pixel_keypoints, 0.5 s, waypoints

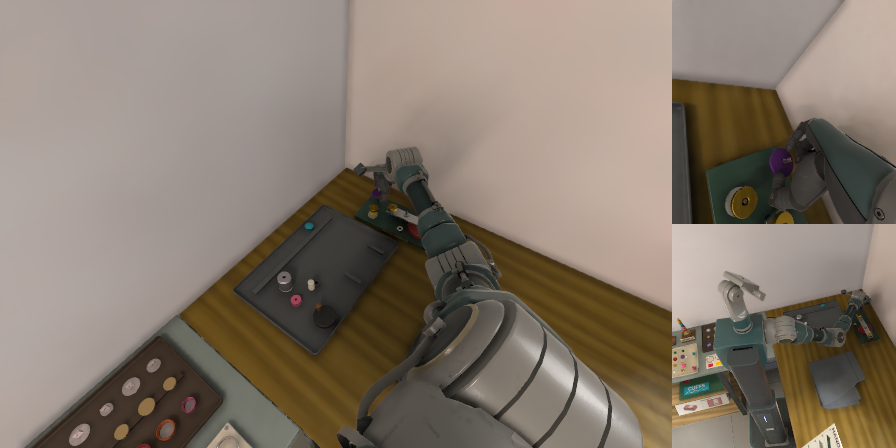R 134 -94 939, 0 67 75, -12 -74 66, 22, tips 17 20 107, 17 71 108, 6 45 63, -10 43 56, -22 42 51. Base. Head -46 48. Camera 683, 0 -67 -75

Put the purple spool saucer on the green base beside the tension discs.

R545420527541469530540460519t500512496i502487495m500500500r500500500l500500500 B500500500
